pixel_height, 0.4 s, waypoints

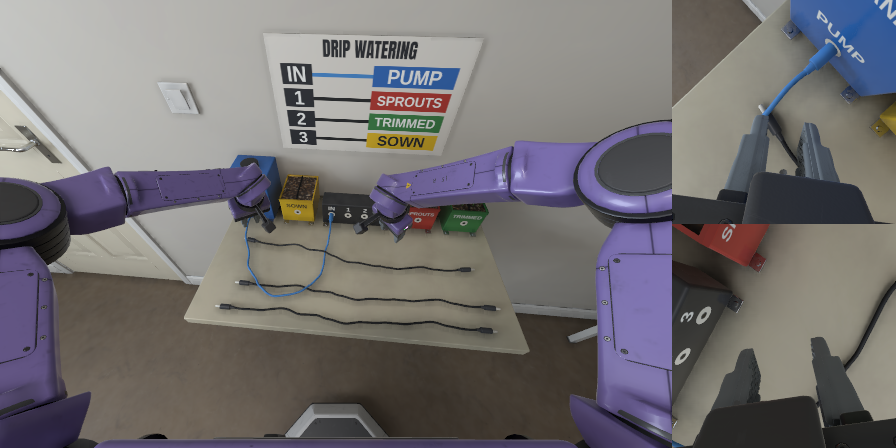R 159 545 450, 20 94 28, 60 11 -79, 44. L -255 545 494, -29 91 30, 84 10 53, 26. Base. Head 0 49. Camera 642, 0 75 66, 100 0 0

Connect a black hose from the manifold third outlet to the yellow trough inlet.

R435243085493557495507 L255224086504453494524 B500500500 E500500
